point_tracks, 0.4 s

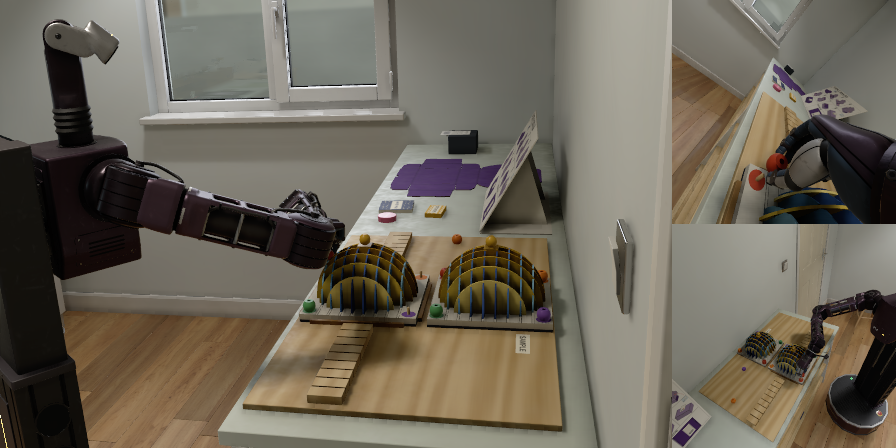R -17 65 1799, 18 85 49, 44 -52 73, 19, tips 13 20 106, 17 53 104, 4 50 103, -8 32 49, -18 32 46. Base. Camera 683, -6 -95 -30
0: (317.8, 206.4, 1.740)
1: (323.9, 255.9, 1.785)
2: (331.3, 246.8, 1.813)
3: (0.013, 0.020, 0.106)
4: (0.017, 0.053, 0.104)
5: (0.004, 0.050, 0.103)
6: (-0.008, 0.032, 0.049)
7: (-0.018, 0.032, 0.046)
base: (0.000, 0.000, 0.000)

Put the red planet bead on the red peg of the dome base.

0: (318.6, 212.2, 1.744)
1: (326.0, 259.7, 1.794)
2: (330.7, 253.9, 1.812)
3: (0.012, 0.031, 0.104)
4: (0.017, 0.046, 0.102)
5: (0.004, 0.047, 0.102)
